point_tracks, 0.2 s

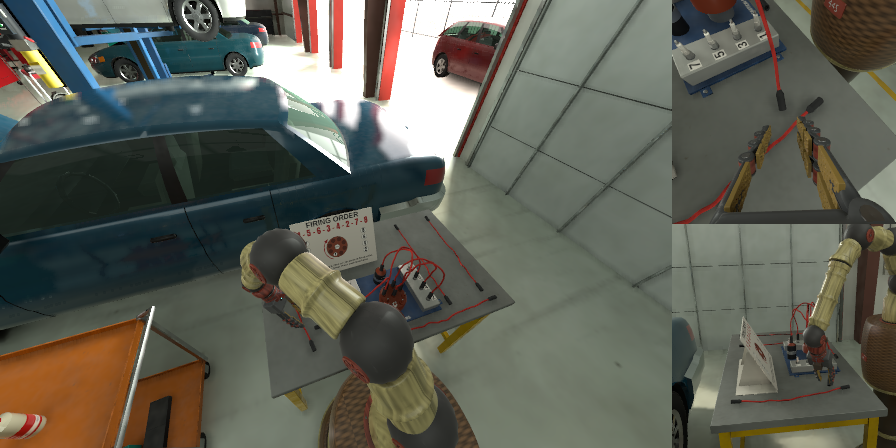R -153 391 932, 50 70 51, -20 67 -72, 42. Base. Camera 1009, 0 -70 -71
0: (280.3, 302.0, 0.870)
1: (300.6, 309.9, 0.954)
2: (295.9, 324.4, 0.910)
base: (0.000, 0.000, 0.000)

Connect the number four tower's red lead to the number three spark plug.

0: (285.2, 303.0, 0.868)
1: (304.0, 310.7, 0.955)
2: (299.9, 325.2, 0.910)
